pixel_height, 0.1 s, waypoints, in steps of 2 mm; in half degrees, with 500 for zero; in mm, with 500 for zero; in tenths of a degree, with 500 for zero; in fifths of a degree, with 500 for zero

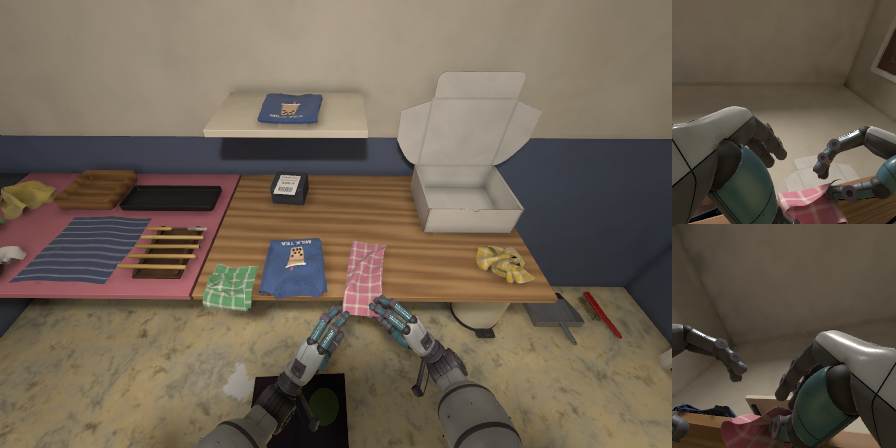R 110 728 439, -79 -4 62, -4 -99 -11, 19, tips 22 39 153, 30 79 154, 6 76 154. L 10 741 397, 63 6 77, -5 100 -4, 84, tips 21 -6 153, 30 -110 155, 6 -110 155. Base. Head 0 43. Camera 1503, 0 68 73, 100 0 0

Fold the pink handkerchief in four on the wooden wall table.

R376310387500500500489t500506500i500495500m500493500 L339326381499500500499t500499500i500501500m500501500 B500500500 E499500
